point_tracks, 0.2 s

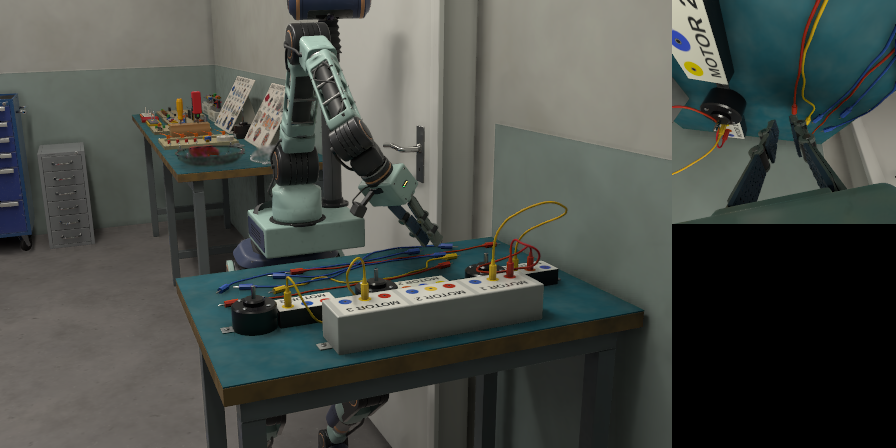R 192 25 1515, 58 67 47, -65 3 76, 22. Base. Camera 1333, -2 -96 -26
0: (395.7, 195.5, 1.460)
1: (434.4, 234.6, 1.499)
2: (419.4, 235.0, 1.532)
base: (0.000, 0.000, 0.000)

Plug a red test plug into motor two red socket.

0: (390.4, 201.8, 1.471)
1: (430.7, 237.8, 1.513)
2: (416.7, 236.9, 1.547)
